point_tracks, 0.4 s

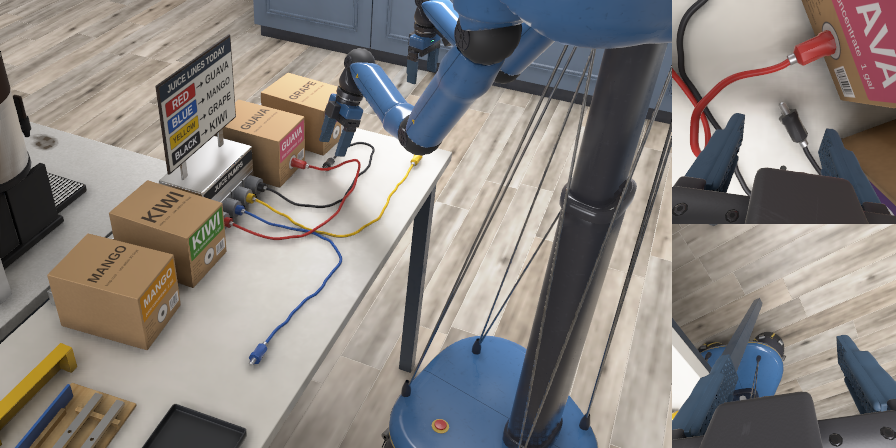R 251 -441 2236, -2 79 61, 63 -47 62, 94. L -8 -207 1989, -30 84 45, -50 -53 68, 71. Base. Camera 1133, 2 -79 -61
0: (424.5, 33.1, 2.163)
1: (409.8, 78.7, 2.200)
2: (431.6, 65.2, 2.272)
10: (346.1, 101.1, 1.935)
11: (323.4, 135.4, 2.019)
12: (341.0, 151.7, 1.958)
base: (0.000, 0.000, 0.000)

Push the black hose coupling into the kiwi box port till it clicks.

0: (424.5, 33.1, 2.163)
1: (409.8, 78.7, 2.200)
2: (431.5, 65.2, 2.271)
10: (348.6, 102.5, 1.961)
11: (324.7, 140.4, 2.028)
12: (351.4, 152.6, 1.983)
